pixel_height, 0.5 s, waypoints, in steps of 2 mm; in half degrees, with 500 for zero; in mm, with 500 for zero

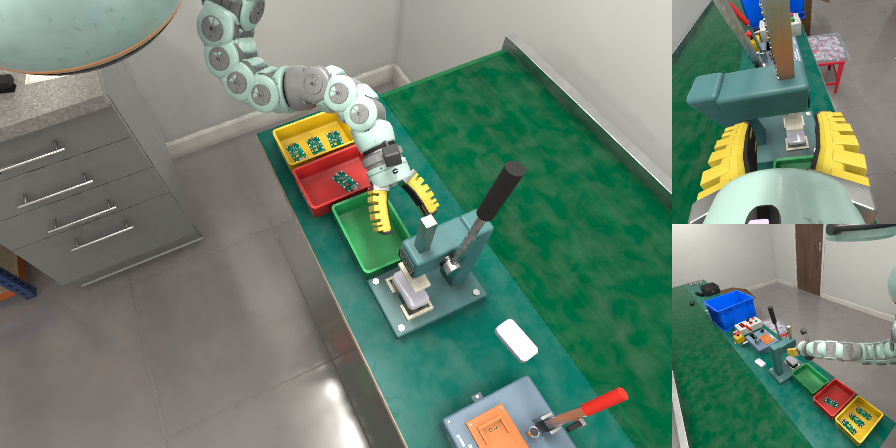R 92 632 378, 35 52 -78, -91 0 -41, 60. Camera 1586, -4 86 51, 100 4 0

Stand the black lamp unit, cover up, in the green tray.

R396256418516500508499
